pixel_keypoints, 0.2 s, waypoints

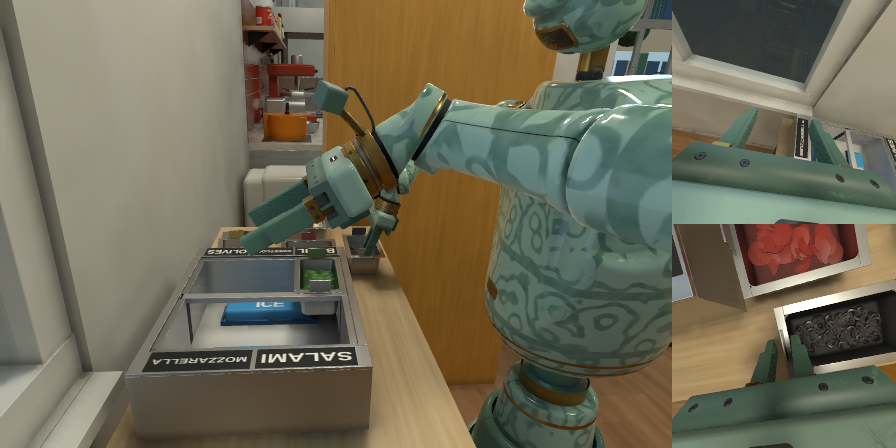R 87 70 1143, -36 88 29, -7 -34 94, 20. L -84 3 446, -87 48 9, -10 -35 93, 72. Base. Camera 541, 2 -94 -34

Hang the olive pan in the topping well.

R547481501531543500529534500 L519421500
